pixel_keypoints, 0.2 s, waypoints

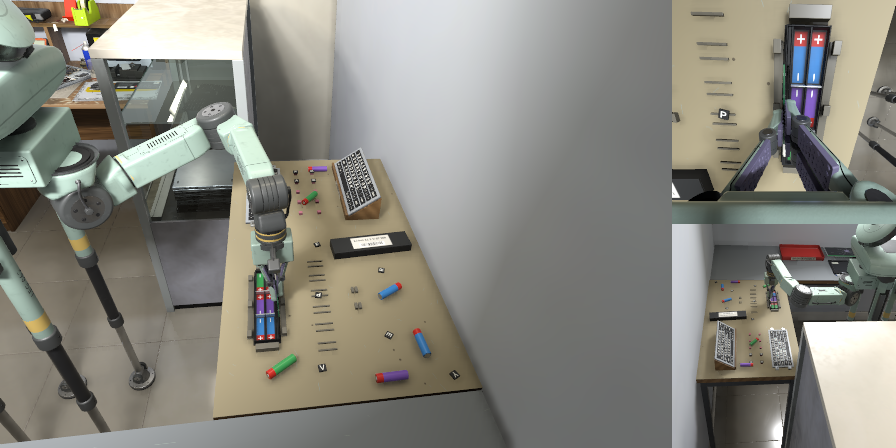R -133 145 935, -1 82 57, -98 9 -15, 1. Base. Camera 1554, 6 -78 -62

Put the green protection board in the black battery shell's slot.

R437534500443596501436597502
